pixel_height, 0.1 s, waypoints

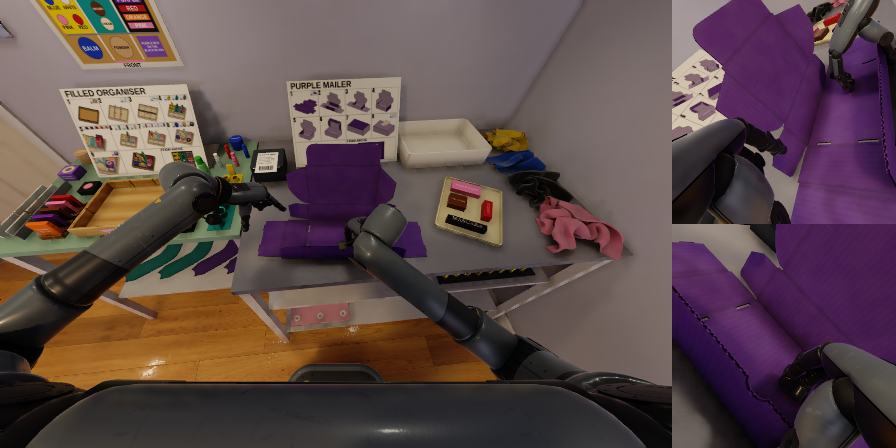R 58 568 352, 1 99 -11, -26 11 96, 65, tips 17 6 123, 28 90 124, 6 85 124, -16 87 121. L -205 492 407, 6 100 6, -76 8 -65, 70, tips 17 13 122, 29 -103 124, 6 -44 75, -13 -41 66. Base. Head 0 53. Camera 591, 0 79 61, 100 0 0

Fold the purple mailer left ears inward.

R355247012497500500506t500501500i501501501m500511502r500500500 L265205074501490500499t500499500i500498500m500500500r500500499 B500500499 E499500
